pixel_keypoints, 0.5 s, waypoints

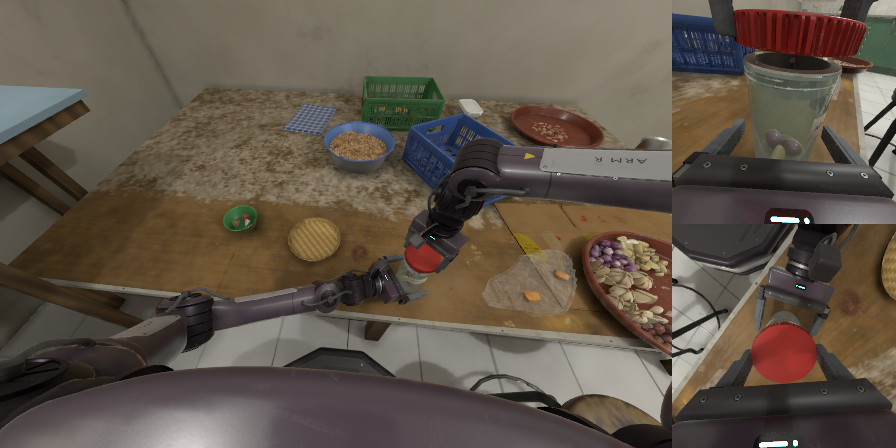R 226 81 578, 0 61 79, -66 -60 46, 87. L 226 152 671, 90 -9 42, 34 74 -58, 110. Base. Head 5 52. Camera 668, 0 -61 -79

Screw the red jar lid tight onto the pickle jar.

R603504500602564504570528496 L541586499580588529569561472 B500500500
